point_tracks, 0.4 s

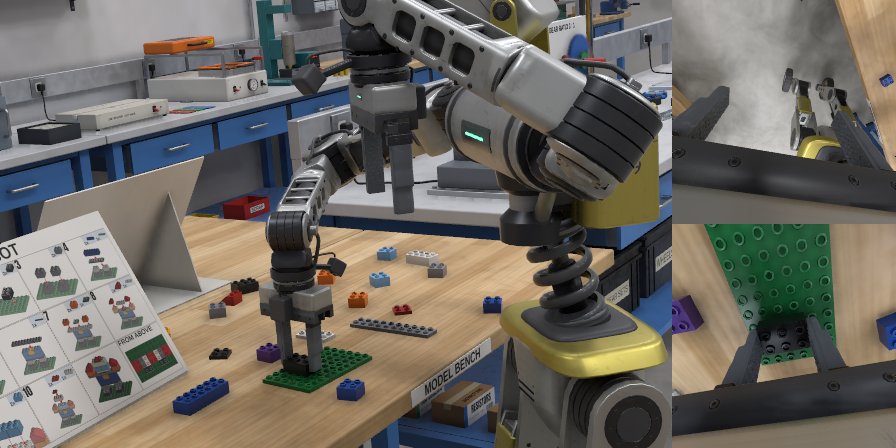R -55 213 1745, 8 97 23, 78 8 -62, 46. L 57 -35 1216, 8 97 23, -21 -21 96, 110. Base. Camera 628, -8 -97 -23
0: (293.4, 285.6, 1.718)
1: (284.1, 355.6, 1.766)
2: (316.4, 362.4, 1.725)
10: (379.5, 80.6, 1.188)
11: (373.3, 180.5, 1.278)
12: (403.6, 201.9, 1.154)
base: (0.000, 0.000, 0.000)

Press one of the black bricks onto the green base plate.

0: (293.5, 292.7, 1.722)
1: (287.1, 363.2, 1.766)
2: (314.5, 368.7, 1.731)
10: (378.3, 81.0, 1.189)
11: (372.2, 180.8, 1.278)
12: (402.5, 202.2, 1.154)
